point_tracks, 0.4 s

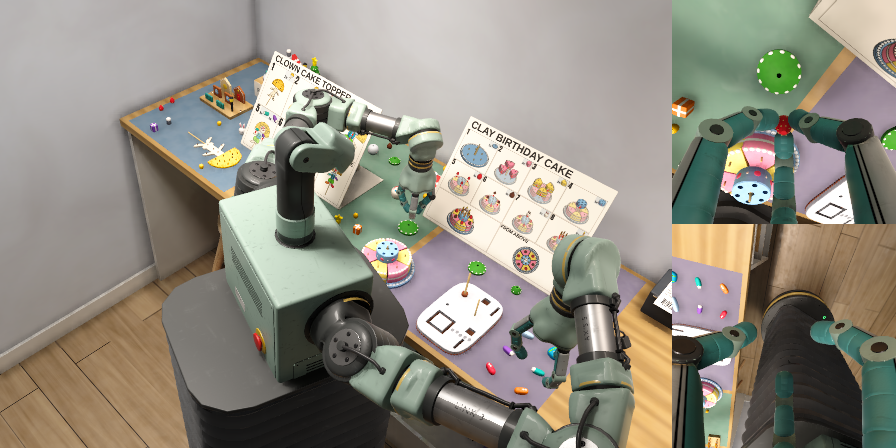R 346 229 1104, -4 73 69, -87 31 -38, 53, tips 0 -35 147, 30 17 147, -30 18 146. L 200 -35 1726, -3 73 69, 95 -20 26, 11, tips 0 13 146, 12 -7 146, -12 -7 146. Base. Camera 2018, 4 -73 -68
0: (562.6, 315.0, 1.022)
1: (559.1, 352.1, 1.118)
2: (525.9, 369.2, 1.090)
3: (0.000, -0.035, 0.147)
4: (0.030, 0.017, 0.147)
5: (-0.030, 0.018, 0.146)
10: (417.6, 173.8, 1.643)
11: (417.5, 208.5, 1.730)
12: (406.6, 210.8, 1.722)
13: (0.000, 0.013, 0.146)
14: (0.012, -0.007, 0.146)
15: (-0.012, -0.007, 0.146)
base: (0.000, 0.000, 0.000)

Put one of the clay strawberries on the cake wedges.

0: (562.8, 315.1, 1.022)
1: (559.3, 352.2, 1.118)
2: (526.2, 369.3, 1.090)
10: (413.4, 198.3, 1.563)
11: (411.6, 234.7, 1.646)
12: (403.5, 234.6, 1.645)
13: (0.000, 0.007, 0.143)
14: (0.004, -0.002, 0.141)
15: (-0.005, -0.003, 0.142)
